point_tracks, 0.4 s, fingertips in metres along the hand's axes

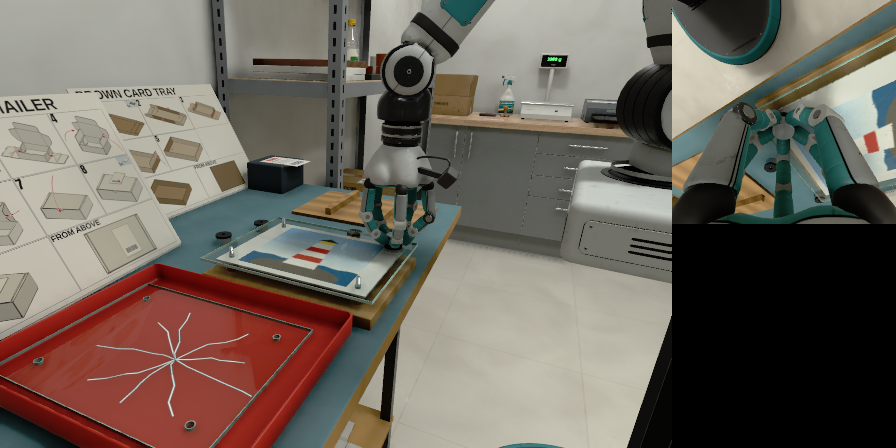R 94 19 691, -2 94 34, -95 -13 30, 20, tips 0 -19 145, 16 -6 145, 10 14 145, -11 14 145, -17 -6 145. Base. Camera 315, 3 -94 -34
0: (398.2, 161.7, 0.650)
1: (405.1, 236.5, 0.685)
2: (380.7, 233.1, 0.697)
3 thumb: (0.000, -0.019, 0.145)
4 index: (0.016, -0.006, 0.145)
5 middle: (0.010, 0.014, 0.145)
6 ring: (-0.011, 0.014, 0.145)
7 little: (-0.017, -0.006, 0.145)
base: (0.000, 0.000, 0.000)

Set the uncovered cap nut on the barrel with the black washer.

0: (398.1, 162.3, 0.649)
1: (396.5, 238.1, 0.680)
2: (388.7, 232.6, 0.702)
3 thumb: (0.000, -0.010, 0.141)
4 index: (0.006, -0.001, 0.139)
5 middle: (0.004, 0.004, 0.139)
6 ring: (-0.005, 0.004, 0.139)
7 little: (-0.006, -0.003, 0.139)
